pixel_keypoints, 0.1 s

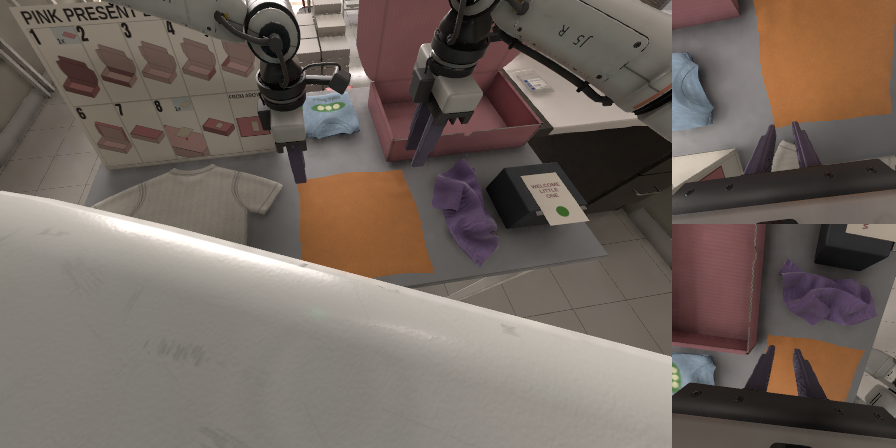R 159 -144 484, 0 47 88, 14 87 -46, 34. L -78 -115 515, 0 46 89, 14 88 -46, 30. Base. Head 15 62. Camera 1264, 0 -47 -88

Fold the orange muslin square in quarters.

R593318549570383535576409544 B500500500
